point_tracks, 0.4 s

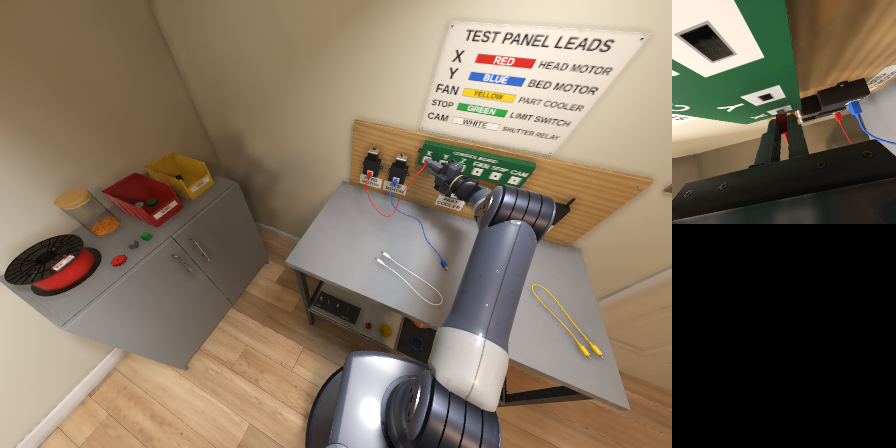R 347 -227 848, -51 -65 56, 0 66 75, 12. Base. Camera 1537, 0 -66 -75
0: (452.5, 180.0, 0.780)
1: (428.2, 159.2, 0.836)
2: (425.5, 166.4, 0.860)
base: (0.000, 0.000, 0.000)

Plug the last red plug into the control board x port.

0: (452.6, 178.3, 0.786)
1: (428.2, 159.0, 0.846)
2: (426.5, 163.5, 0.861)
